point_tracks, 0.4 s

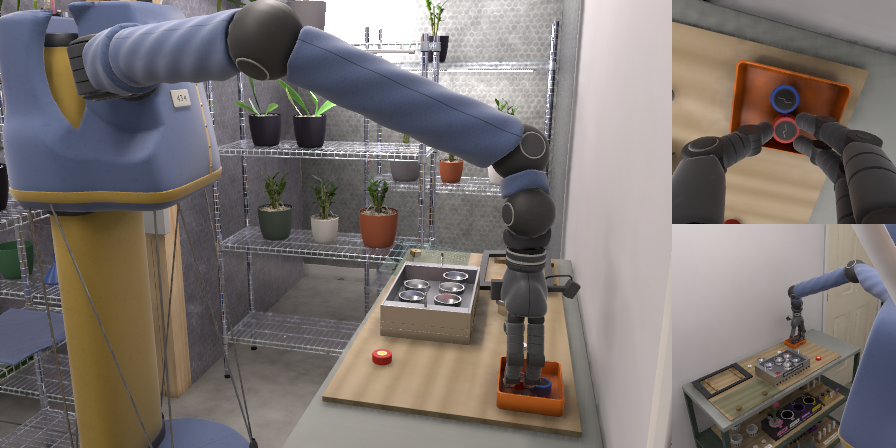R 296 237 1033, 1 97 26, -12 25 -96, 24, tips 0 -24 176, 15 23 178, -15 23 178. Base. Camera 551, -1 -97 -26
0: (521.6, 299.7, 1.002)
1: (514.7, 362.3, 1.054)
2: (518.8, 375.1, 1.012)
3: (0.000, -0.024, 0.176)
4: (0.015, 0.023, 0.178)
5: (-0.015, 0.023, 0.178)
base: (0.000, 0.000, 0.000)

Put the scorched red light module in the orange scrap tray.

0: (521.1, 305.7, 1.005)
1: (514.5, 367.8, 1.057)
2: (518.9, 381.3, 1.013)
3: (0.000, -0.025, 0.176)
4: (0.015, 0.024, 0.178)
5: (-0.015, 0.024, 0.178)
